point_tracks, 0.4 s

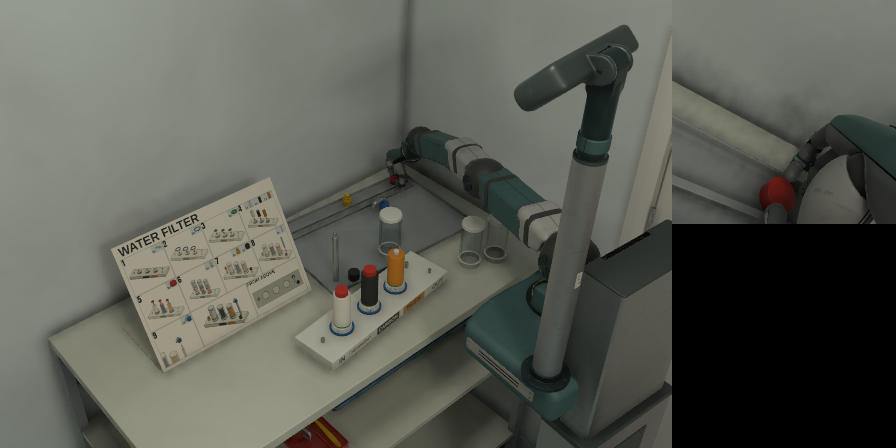R 172 -126 2416, 0 78 63, -33 -59 73, 14, tips 17 26 107, 17 67 107, 6 44 70. Base. Camera 1378, -1 -79 -61
0: (396.2, 145.4, 2.341)
1: (396.5, 183.1, 2.404)
2: (392.0, 176.7, 2.429)
3: (0.017, 0.026, 0.107)
4: (0.017, 0.067, 0.107)
5: (0.006, 0.044, 0.070)
base: (0.000, 0.000, 0.000)

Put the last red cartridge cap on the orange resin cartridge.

0: (396.3, 142.7, 2.335)
1: (395.8, 179.3, 2.403)
2: (393.1, 175.5, 2.417)
3: (0.017, 0.030, 0.105)
4: (0.018, 0.063, 0.107)
5: (0.006, 0.044, 0.065)
